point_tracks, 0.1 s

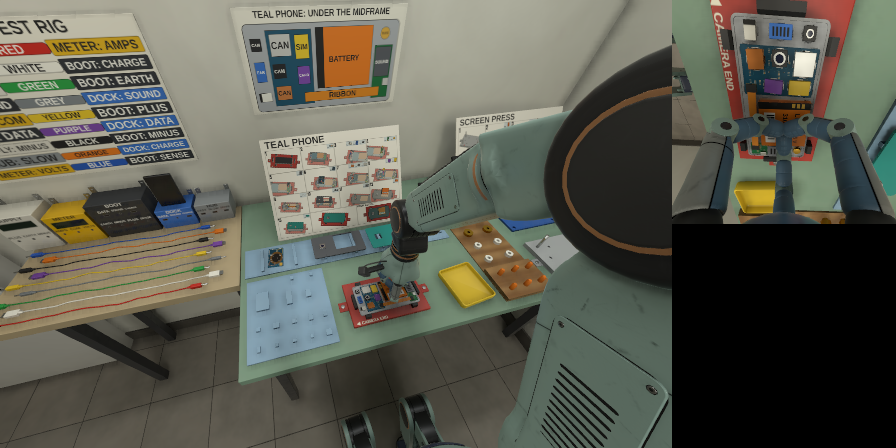R 146 164 635, 0 70 71, 22 -70 68, 0, tips 0 -8 133, 6 3 134, -7 4 133. Base. Head -14 46. Camera 1396, 0 -70 -72
0: (400.5, 259.1, 0.550)
1: (391.6, 290.5, 0.628)
2: (392.1, 283.7, 0.642)
3: (0.000, -0.008, 0.133)
4: (0.006, 0.003, 0.134)
5: (-0.007, 0.004, 0.133)
base: (0.000, 0.000, 0.000)
head: (-0.248, 0.798)

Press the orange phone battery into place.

0: (399.3, 258.9, 0.552)
1: (390.5, 290.2, 0.631)
2: (391.1, 283.4, 0.645)
3: (0.000, -0.002, 0.129)
4: (-0.003, -0.002, 0.128)
5: (0.002, -0.001, 0.128)
head: (-0.249, 0.798)
